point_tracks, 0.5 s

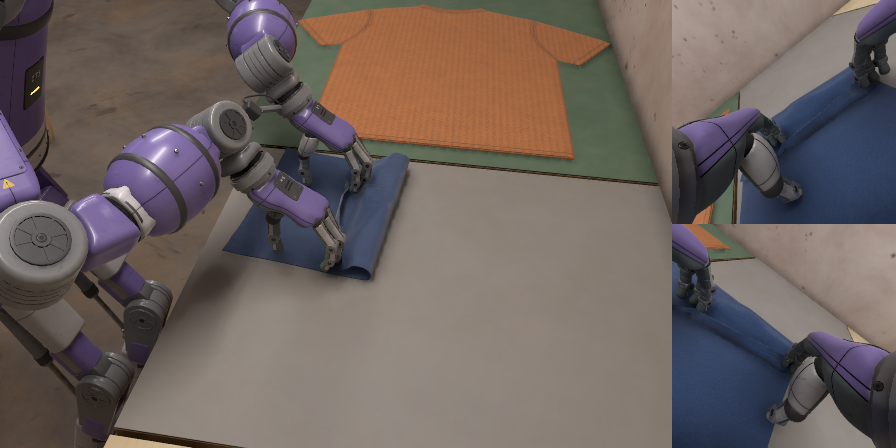R -47 37 1014, 2 78 62, 97 13 -19, 65, tips 15 7 124, 21 87 126, 4 86 125, -13 85 122. L -8 -71 1150, 2 79 62, -97 -12 19, 68, tips 15 -6 124, 21 -87 125, 5 -91 124, -13 -86 122. Base. Camera 1508, 1 -78 -62
0: (299.4, 181.1, 0.940)
1: (275.9, 244.0, 1.022)
2: (331.3, 251.8, 1.006)
3: (0.015, 0.007, 0.124)
4: (0.021, 0.087, 0.126)
5: (0.004, 0.086, 0.125)
6: (-0.013, 0.085, 0.122)
10: (328.2, 117.3, 1.076)
11: (305.0, 177.6, 1.158)
12: (355.9, 183.4, 1.142)
13: (0.015, -0.006, 0.124)
14: (0.021, -0.087, 0.125)
15: (0.005, -0.091, 0.124)
16: (-0.013, -0.086, 0.122)
base: (0.000, 0.000, 0.000)

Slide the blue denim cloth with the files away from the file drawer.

0: (267.7, 163.8, 0.959)
1: (245.4, 226.3, 1.042)
2: (300.1, 234.6, 1.026)
4: (0.021, 0.088, 0.126)
5: (0.004, 0.087, 0.125)
6: (-0.013, 0.088, 0.122)
10: (301.4, 100.8, 1.101)
11: (279.4, 160.4, 1.183)
12: (327.8, 166.8, 1.167)
14: (0.021, -0.087, 0.126)
15: (0.004, -0.087, 0.125)
16: (-0.013, -0.088, 0.122)
